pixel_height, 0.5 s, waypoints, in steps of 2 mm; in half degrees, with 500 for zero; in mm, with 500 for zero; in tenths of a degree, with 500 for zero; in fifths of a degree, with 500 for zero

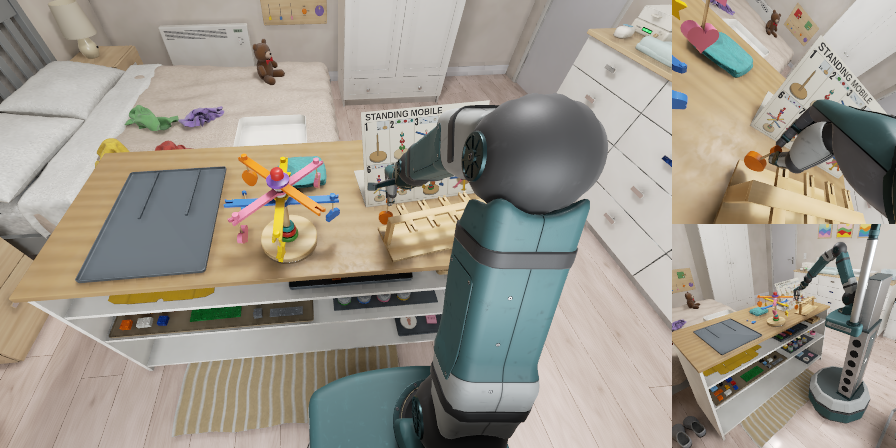R 148 593 594, 0 100 2, 0 -2 100, 4, tips 15 32 125, 16 58 126, 6 43 68. Base. Head -6 50. Camera 1525, 0 77 64, 100 0 0

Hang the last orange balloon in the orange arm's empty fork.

R367189500501485500496t501506498i501494498m500500500 B500500500 E500500
